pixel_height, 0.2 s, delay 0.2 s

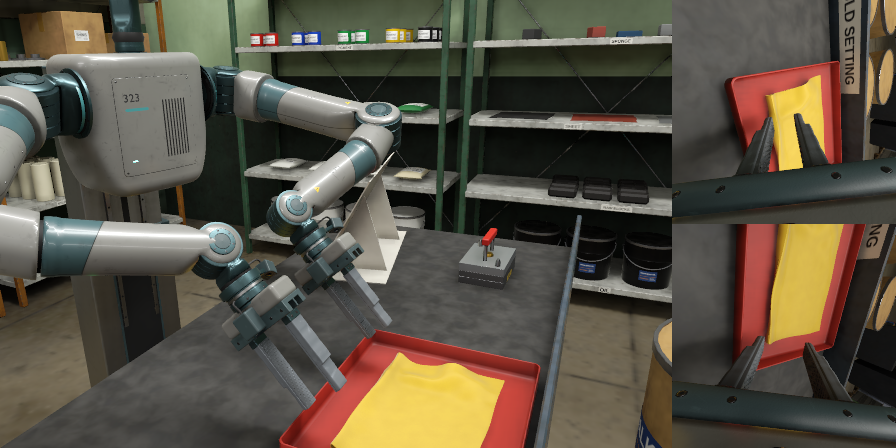R -32 472 675, 60 74 -29, 67 -67 -33, 60. L 63 475 871, 60 74 -30, 67 -67 -32, 32. Base. Camera 563, -1 31 95, 100 2 0

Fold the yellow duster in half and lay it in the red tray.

R294338165500500500500 L354283163500500500529 B500500500
